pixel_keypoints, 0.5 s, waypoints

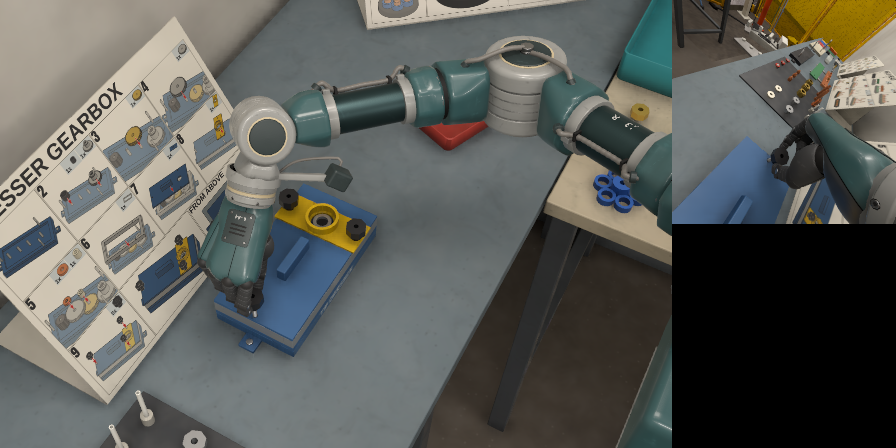R -107 91 1127, -1 61 79, -32 75 -58, 12, tips 14 28 125, 15 65 126, 6 45 63, -10 42 56, -22 42 51. Base. Camera 1043, 0 -61 -79

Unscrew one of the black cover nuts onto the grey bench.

R361552463379628462368645469t503514496i502486495m500500500r500500500l501499501 B500500500
